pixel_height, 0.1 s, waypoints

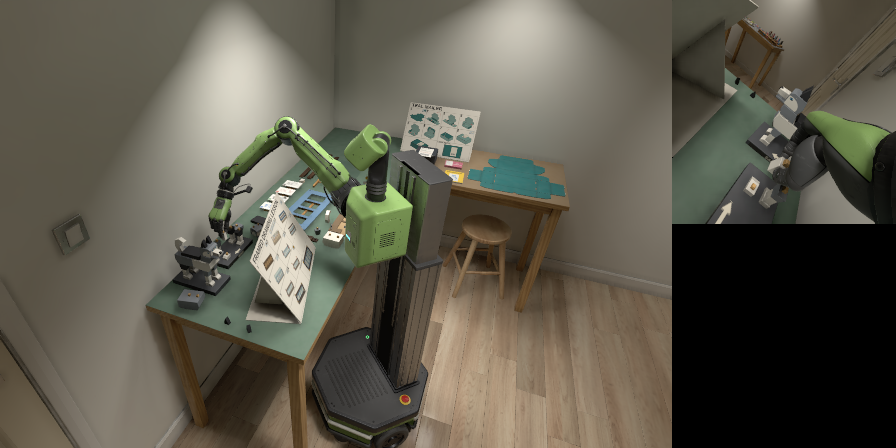R -418 934 1275, -6 99 -8, -26 -10 -96, 4, tips 15 32 124, 16 58 125, 7 45 63, -11 43 56. Base. Camera 1072, 1 57 82, 100 -2 0

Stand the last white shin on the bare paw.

R222233137501497501496t501511497i502490497m500500500r500500500 B500500500
